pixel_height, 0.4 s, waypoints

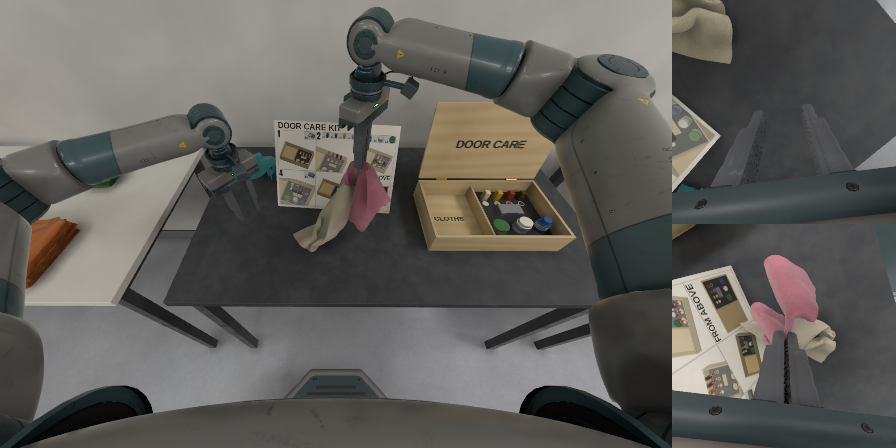R 61 385 499, 0 100 0, -57 1 -82, 2. L -254 519 452, 0 100 0, -64 0 -77, 42. Base. Head 0 52. Camera 682, 0 79 61, 100 0 0

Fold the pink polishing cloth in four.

R361180245500499500498 B500500500
